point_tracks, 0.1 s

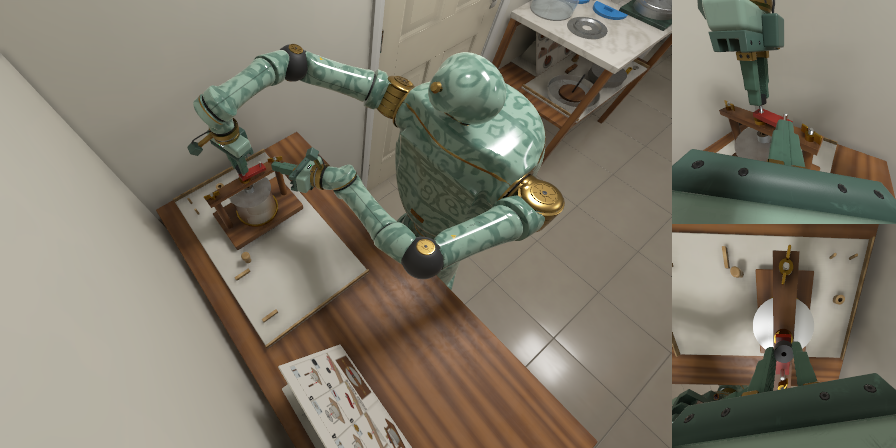R -267 -160 949, 2 49 87, -79 -53 31, 24. L -167 -162 964, -91 -25 33, 41 -67 63, 0. Base. Camera 1004, -2 -49 -87
0: (226.1, 134.6, 0.845)
1: (244.4, 169.3, 0.943)
2: (233.4, 161.8, 0.956)
10: (313.8, 174.1, 0.924)
11: (277.7, 163.6, 0.970)
12: (274.0, 167.6, 0.958)
base: (0.000, 0.000, 0.000)

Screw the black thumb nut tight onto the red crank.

0: (227.2, 135.8, 0.848)
1: (242.3, 168.2, 0.949)
2: (237.3, 164.8, 0.956)
10: (313.9, 174.1, 0.924)
11: (277.7, 163.6, 0.970)
12: (274.1, 167.6, 0.957)
base: (0.000, 0.000, -0.001)
